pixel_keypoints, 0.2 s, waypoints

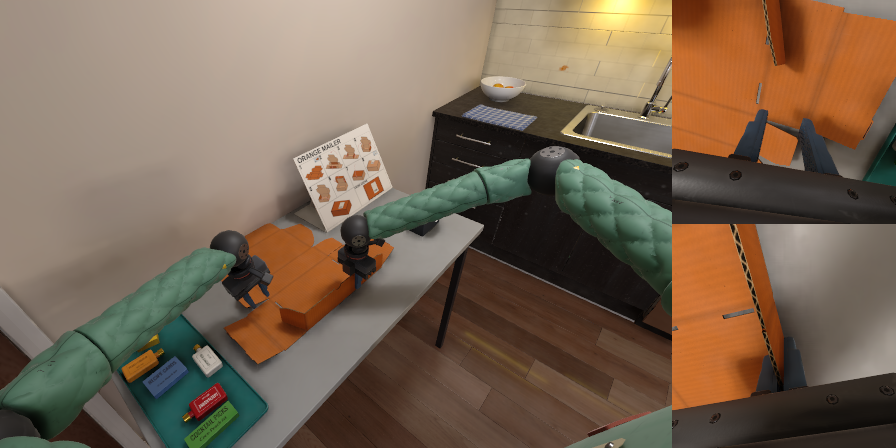R 63 184 1057, 3 79 61, 72 40 -56, 3. L -214 205 949, 18 71 69, -67 60 -44, 37. Base. Camera 816, -4 -79 -61

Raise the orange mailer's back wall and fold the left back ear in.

R519545501517585498521589503 L384569514398618514416592511 B500500500
